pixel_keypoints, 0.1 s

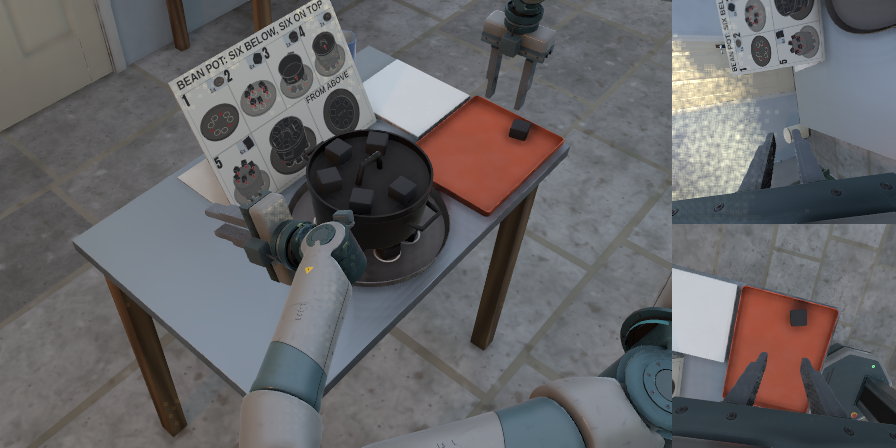R 344 -259 1452, 0 67 74, 81 44 -40, 54. L -179 -5 1104, -68 -18 71, 30 82 49, 28. Base. Camera 1040, 0 -67 -74

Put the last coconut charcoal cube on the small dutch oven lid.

R693250539665314534698330538 L431516500390513500378475500 B500500500
